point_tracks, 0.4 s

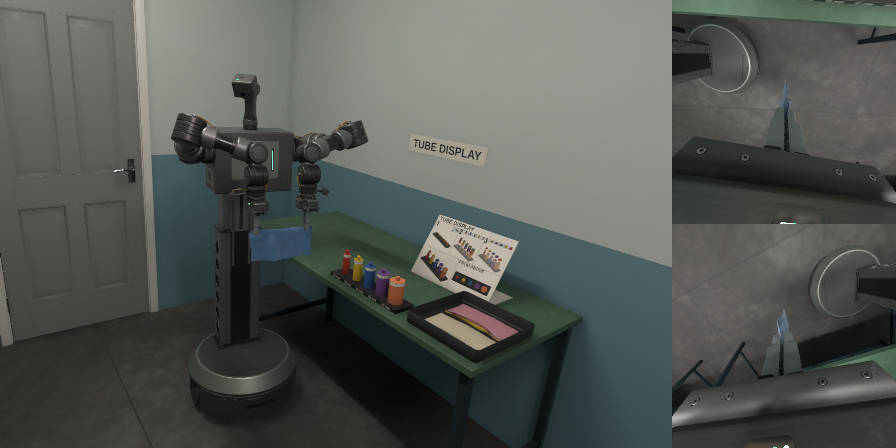R -301 25 1719, -7 95 29, -45 -29 84, 2. L -116 10 1814, -7 95 29, 45 29 -85, 3. Base. Camera 1636, 7 -95 -30
0: (254.8, 198.6, 1.684)
1: (255.0, 230.8, 1.710)
2: (253.2, 228.9, 1.729)
10: (306.9, 195.8, 1.779)
11: (306.5, 226.3, 1.805)
12: (304.3, 224.6, 1.824)
base: (0.000, 0.000, 0.000)

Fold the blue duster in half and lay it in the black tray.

0: (254.9, 198.9, 1.683)
1: (255.0, 230.9, 1.710)
2: (253.3, 229.3, 1.727)
10: (307.1, 196.0, 1.778)
11: (306.8, 226.6, 1.803)
12: (304.3, 224.7, 1.824)
base: (0.072, 0.000, 0.002)
